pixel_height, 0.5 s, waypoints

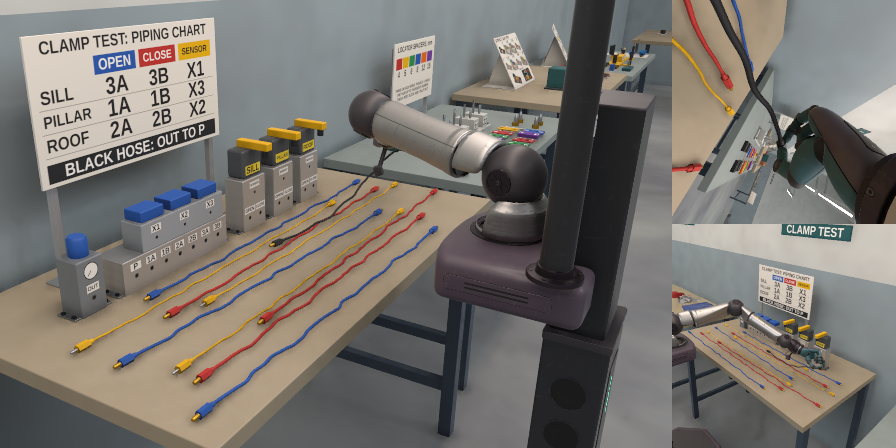R 197 520 1948, 66 39 65, -70 0 71, 2, tips 18 34 107, 18 59 108, 6 45 63, -10 43 55, -22 42 51. Base. Camera 671, 1 37 93, 100 -2 0

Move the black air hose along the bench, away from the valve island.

R442149145497523505498t502517489i504484489m500500500r500500500l501500500 B500500500
